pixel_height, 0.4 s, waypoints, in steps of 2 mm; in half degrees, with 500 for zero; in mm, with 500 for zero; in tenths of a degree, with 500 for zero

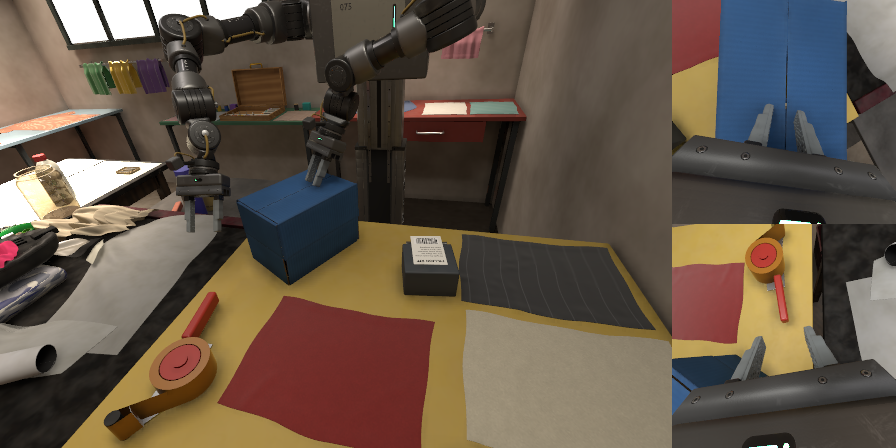R -341 380 611, -5 81 -58, -100 0 8, 55. L -90 357 777, -43 86 -28, -55 0 83, 30. Base. Camera 1366, -4 54 84, 100 8 0

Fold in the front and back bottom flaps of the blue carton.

R199216492501507500500 L307175502500507498499 B523501537
